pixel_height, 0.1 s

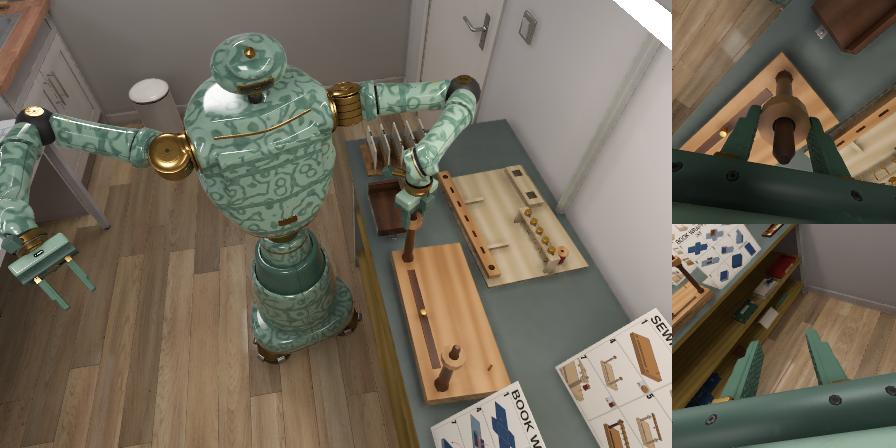R -562 780 448, 63 53 -57, -67 0 -74, 46. L 164 937 749, 0 100 0, 74 0 68, 48. Base. Camera 1173, -3 79 62, 100 4 0

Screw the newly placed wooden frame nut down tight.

R077294393 L412218234499550500490 B500500500
